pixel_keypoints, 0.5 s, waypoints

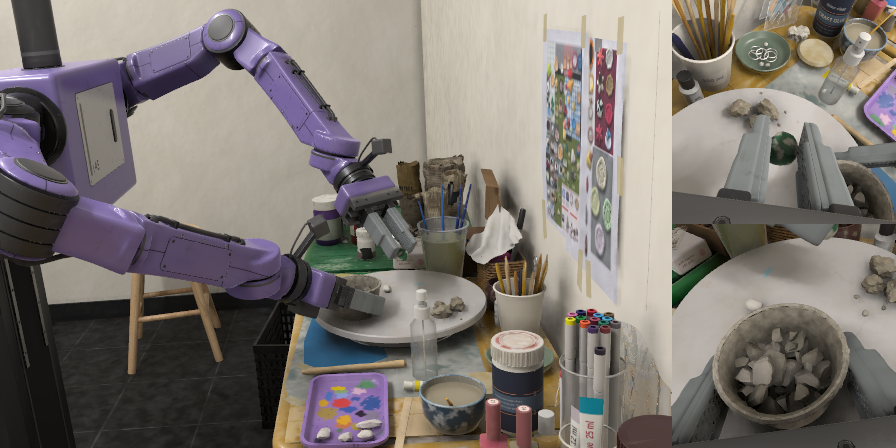R 32 115 1168, 71 26 66, 64 17 -75, 81. L 99 33 1159, 49 74 -47, -83 22 -51, 24. Camera 503, -8 -96 -28

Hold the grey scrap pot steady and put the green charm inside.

R463584500500598498540620502 L487475492507570496529561492
